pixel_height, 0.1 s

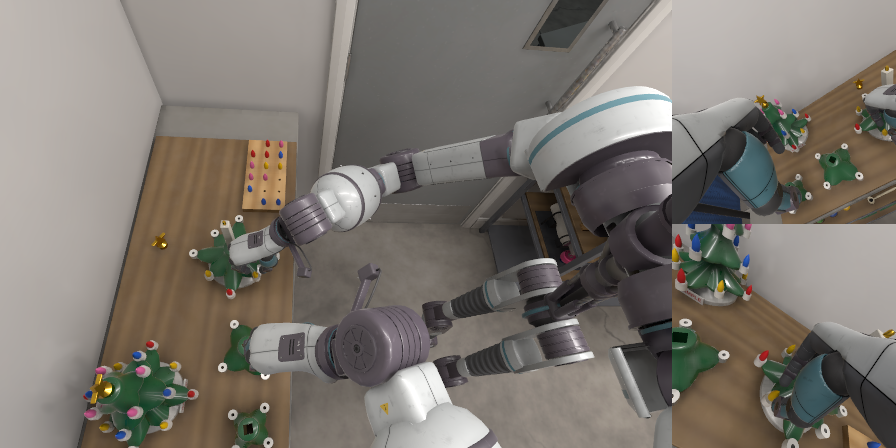R -109 884 324, -1 100 0, -100 -1 -4, 7, tips 21 38 153, 23 78 155, 9 54 88. L -19 659 93, 0 100 0, 100 0 3, 35, tips 22 -20 153, 22 -96 154, 8 -55 93. Base. Camera 995, 9 88 46, 99 -10 0

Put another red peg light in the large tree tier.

R262254136500500500499t500500500i500500500m500500503 L283354335500500500501t499501500i500500500m500500500 B500500500
